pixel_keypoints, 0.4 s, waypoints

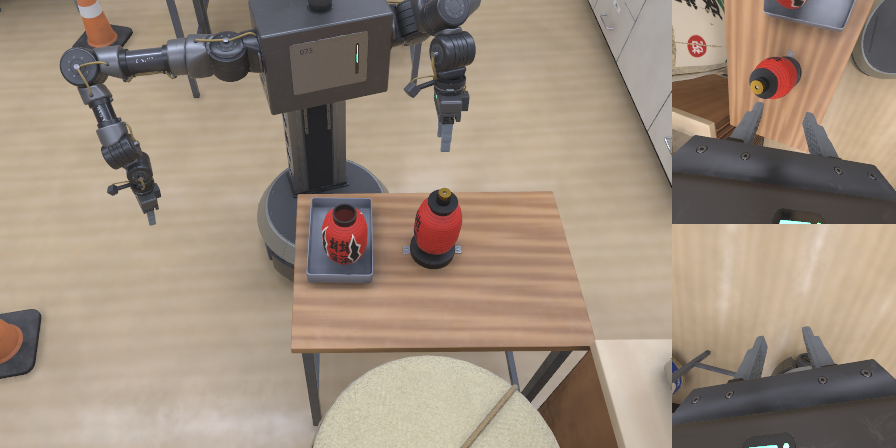R -586 -29 1780, -11 63 77, -50 -70 51, 50. L 248 -196 1309, 3 78 62, 4 -62 78, 56. Base. Camera 2032, -1 -58 -81

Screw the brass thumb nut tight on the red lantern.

done
